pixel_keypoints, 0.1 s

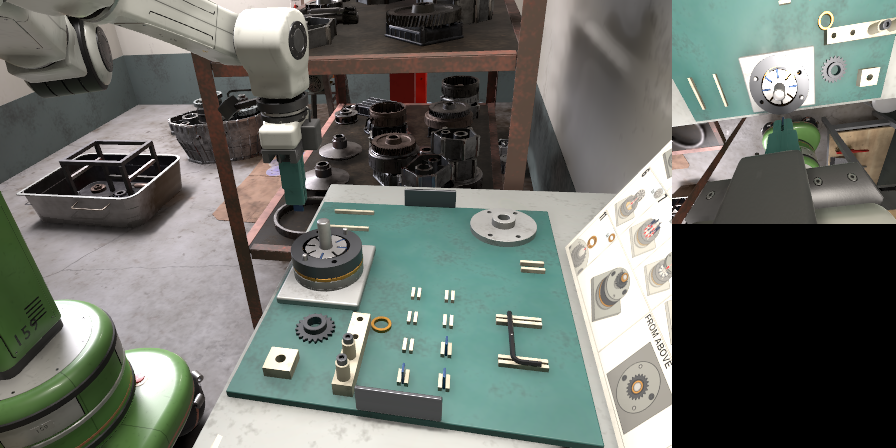R -61 -44 744, 8 85 52, -19 52 -83, 2. Base. Camera 507, -8 -85 -52

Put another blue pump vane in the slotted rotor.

R450350506462459503458467508 B500500500
